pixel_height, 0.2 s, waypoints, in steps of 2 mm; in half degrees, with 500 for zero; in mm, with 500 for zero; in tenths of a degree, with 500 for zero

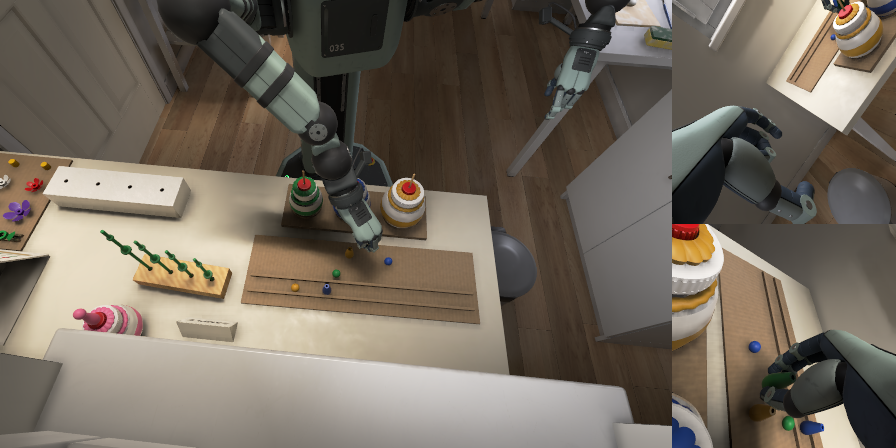R 74 658 313, 1 100 -1, 62 -1 -78, 12, tips 13 26 104, 20 50 105, 6 51 105, -9 35 48. L 453 517 558, 0 100 0, 27 0 96, 38, tips 13 -5 95, 13 -74 96, 5 -37 62, -8 -34 55. Base. Camera 1478, 2 88 47, 100 -2 0

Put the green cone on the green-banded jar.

R349214434500468500488t501511497i499494498m499494498r500501499 L546105481500500500501t500500500i500500501m500500500r500500500 B500500500
